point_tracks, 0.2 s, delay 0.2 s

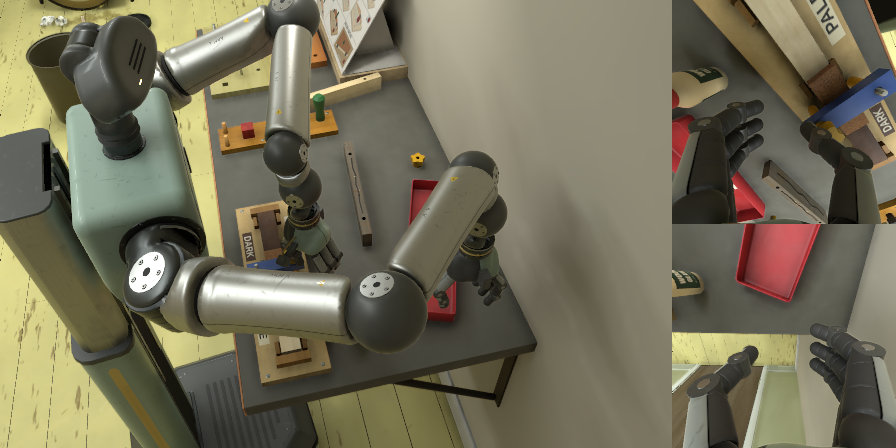R 237 132 1152, 4 64 77, 95 -26 17, 60, tips 0 -39 145, 23 38 147, 0 38 147, -23 38 147. L -52 86 1277, 5 65 76, -84 -38 38, 42, tips 0 28 144, 23 -31 146, 0 -32 147, -23 -31 146. Base. Camera 1132, -5 -65 -76
0: (471.5, 255.3, 1.060)
1: (443.1, 300.0, 1.145)
2: (482.5, 288.2, 1.158)
3: (0.000, -0.039, 0.145)
4: (0.023, 0.038, 0.147)
5: (0.000, 0.038, 0.147)
6: (-0.023, 0.038, 0.147)
10: (304.7, 227.2, 1.186)
11: (297.3, 258.7, 1.289)
12: (322.1, 271.0, 1.265)
13: (0.000, 0.028, 0.144)
14: (0.023, -0.031, 0.146)
15: (0.000, -0.032, 0.147)
16: (-0.023, -0.031, 0.146)
base: (0.000, 0.000, 0.000)

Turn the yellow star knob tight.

0: (471.5, 254.3, 1.061)
1: (443.0, 299.1, 1.146)
2: (482.7, 287.2, 1.160)
3: (0.000, -0.040, 0.145)
10: (290.1, 231.9, 1.184)
11: (283.0, 262.9, 1.288)
12: (309.4, 275.9, 1.263)
13: (0.000, 0.032, 0.145)
14: (0.023, -0.031, 0.147)
16: (-0.023, -0.032, 0.146)
